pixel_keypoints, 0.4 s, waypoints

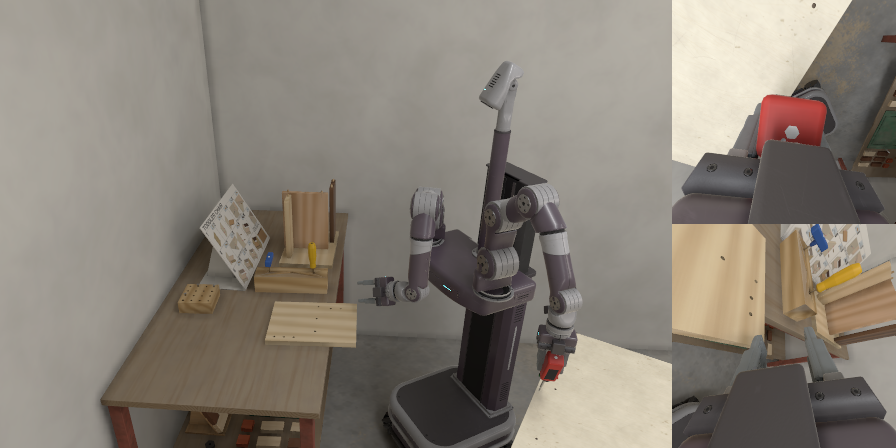R 93 236 1850, -75 10 66, -6 -100 8, 50. L 604 401 1493, 0 89 45, -97 -11 22, 46. Base. Camera 1908, 0 -89 -45

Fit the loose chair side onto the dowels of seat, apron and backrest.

R563639469530643465530615451 L719659500701707499722712501
